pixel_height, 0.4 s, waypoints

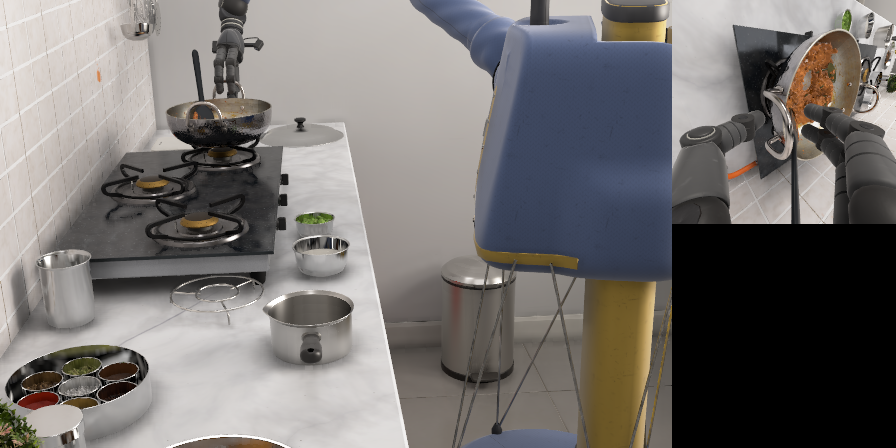R -294 429 2354, -3 78 -62, -7 -62 -78, 50, tips 0 -37 177, 15 35 178, -15 35 178. Base. Camera 658, -1 32 95, 100 4 0

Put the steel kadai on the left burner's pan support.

R228107189500500500501t500500501i500500500m500500500 B500500500
